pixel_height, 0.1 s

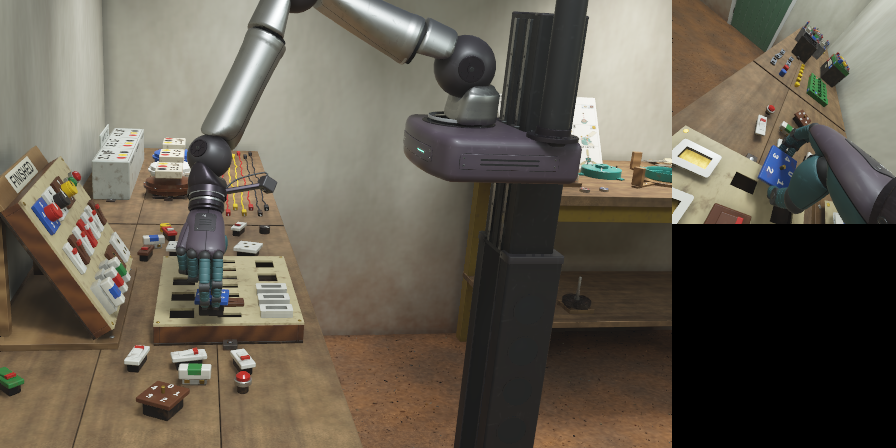R -176 469 1139, 0 100 0, 9 0 -100, 49, tips 15 15 124, 24 78 125, 7 78 125, -10 42 56, -22 41 51. Base. Camera 559, 2 28 96, 100 -6 0

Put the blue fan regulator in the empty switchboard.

R187289084500493500486t502520497i499490498m500490497r500501500l501500500 B500500500
